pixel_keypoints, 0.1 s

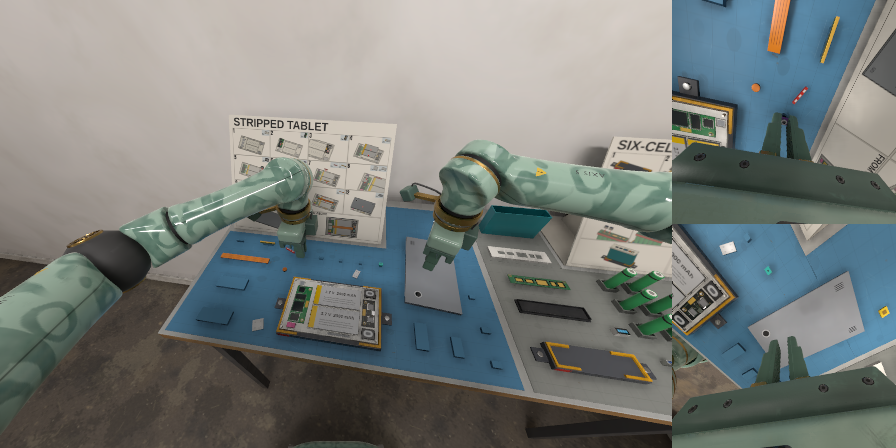R 196 76 464, 0 70 71, 49 -62 61, 12. L -87 66 559, 0 71 71, 14 -70 70, 9. Base. Head 0 45. Camera 1291, 0 -71 -71

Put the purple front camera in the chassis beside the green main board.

R614491500 L457480444465531449462542457 B500500500 E499500
